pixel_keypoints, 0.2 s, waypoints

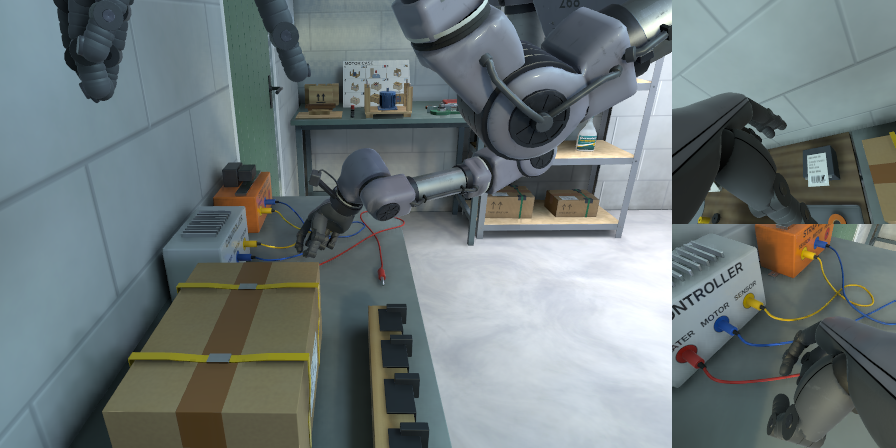R -67 66 945, -42 91 1, -25 -12 96, 10, tips 16 29 109, 22 64 109, 5 44 74, -11 40 66, -27 38 59. L -81 -96 287, 2 92 40, 93 -17 33, 96, tips 15 12 123, 26 -105 124, 5 -106 125, -16 -106 122, -40 -102 103. Base. Camera 498, -2 -92 -40

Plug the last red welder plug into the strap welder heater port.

R502466518482548512477545510t500500500i500500500m500500500r500500500l500500499 L336064500458259500266275500
